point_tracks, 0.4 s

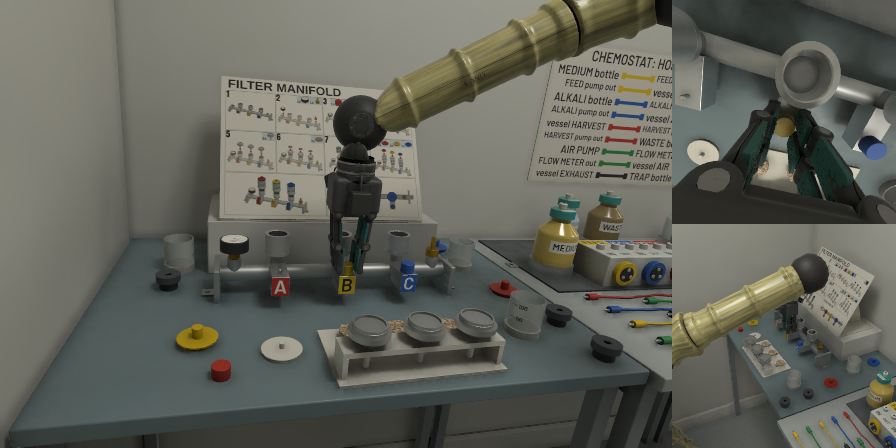R 19 61 743, -8 95 30, 97 1 23, 21. Camera 362, 8 -95 -29
0: (352.8, 191.0, 0.707)
1: (334.6, 258.3, 0.738)
2: (357.4, 258.2, 0.747)

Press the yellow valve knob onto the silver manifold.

0: (353.5, 190.7, 0.706)
1: (332.1, 258.0, 0.736)
2: (361.1, 257.9, 0.748)
